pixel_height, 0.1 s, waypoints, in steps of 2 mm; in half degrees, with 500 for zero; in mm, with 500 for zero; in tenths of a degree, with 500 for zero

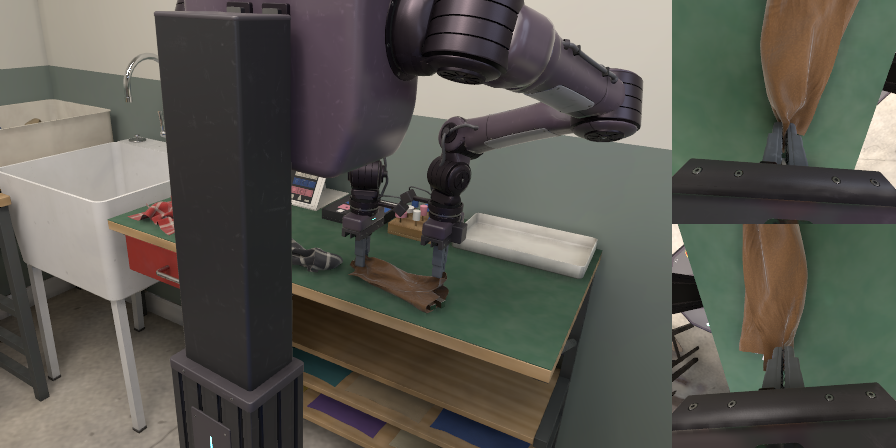R 227 519 1018, 0 100 0, 54 0 84, 2. L 72 550 1124, 0 100 0, -54 0 -84, 4. Base. Camera 1404, 1 38 92, 100 -2 0

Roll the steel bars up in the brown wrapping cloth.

R437271440502500499499 L361262423501501499499 B500499500
